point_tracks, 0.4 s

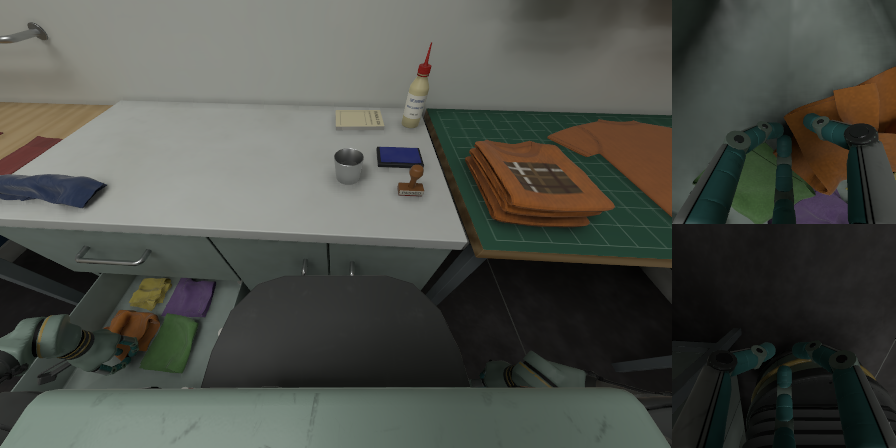R 418 456 637, 0 62 79, -50 68 -54, 24, tips 0 -20 147, 18 10 146, -17 10 147. L -600 378 642, 0 62 78, -96 -23 18, 19, tips 0 34 147, 8 -5 147, -9 -5 147. Base. Head 0 52. Camera 762, 0 -62 -79
0: (507.8, 380.7, 0.542)
1: (483.2, 375.3, 0.649)
2: (481.0, 391.8, 0.625)
3: (0.000, -0.020, 0.147)
4: (0.018, 0.010, 0.146)
5: (-0.017, 0.010, 0.147)
10: (90.0, 347.0, 0.549)
11: (120.4, 352.7, 0.646)
12: (131.2, 357.3, 0.639)
13: (0.000, 0.034, 0.147)
14: (0.008, -0.005, 0.147)
15: (-0.009, -0.005, 0.147)
base: (0.000, 0.000, 0.000)
head: (-0.002, 0.902)

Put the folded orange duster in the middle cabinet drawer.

0: (507.8, 380.7, 0.542)
1: (483.3, 375.3, 0.649)
2: (481.0, 391.9, 0.625)
4: (0.018, 0.010, 0.147)
10: (92.6, 347.3, 0.554)
11: (122.3, 352.9, 0.652)
12: (132.9, 357.5, 0.645)
13: (0.000, 0.033, 0.147)
